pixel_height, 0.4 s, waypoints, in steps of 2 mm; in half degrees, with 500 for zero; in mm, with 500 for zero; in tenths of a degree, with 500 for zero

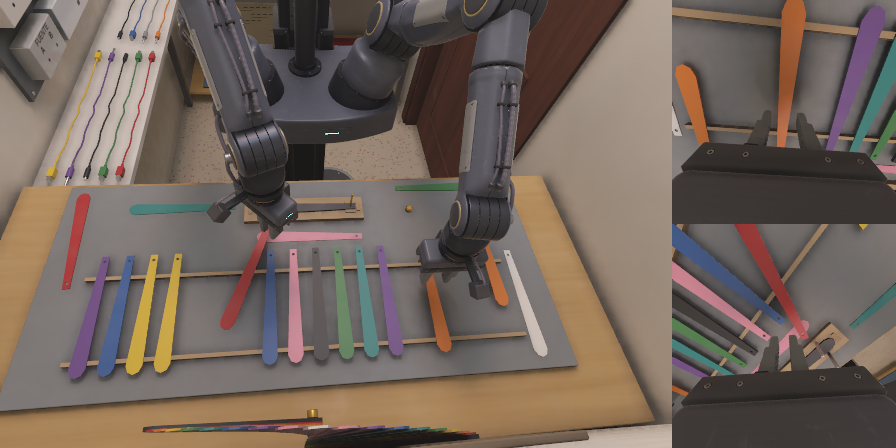R -84 630 370, 0 100 0, -76 0 65, 14. L 248 677 300, 0 100 0, -100 0 -8, 36. Base. Camera 1552, 6 85 52, 100 -7 0

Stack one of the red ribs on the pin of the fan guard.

R266230461501494500515 L434276438 B500500500
